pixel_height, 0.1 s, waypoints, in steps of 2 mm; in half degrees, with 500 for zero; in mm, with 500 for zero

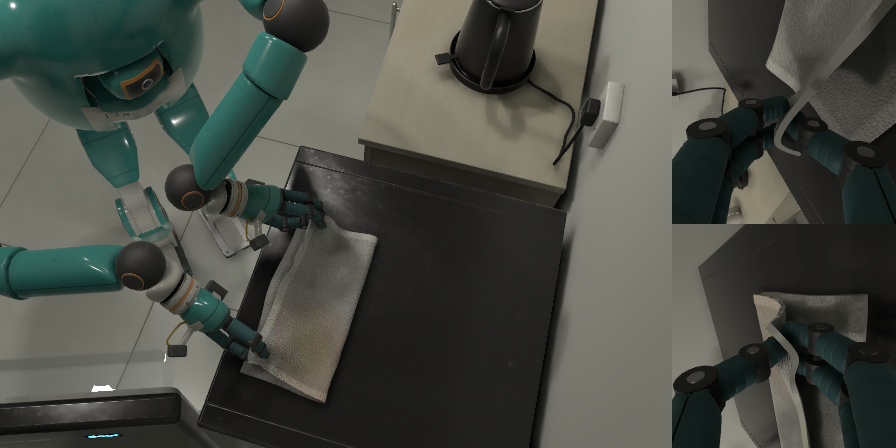R -125 1076 298, 69 61 -38, -55 79 27, 0, tips 0 -6 142, 12 6 145, -12 4 144. L -40 1068 528, 81 59 6, -58 81 -7, 0, tips 0 7 146, 12 -5 147, -12 -5 147. Camera 1984, 0 90 44, 100 0 0

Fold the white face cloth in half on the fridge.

R252351448500500500500t500522487i500481489m500482490 L308220451501500501501t500467478i500525484m500526484
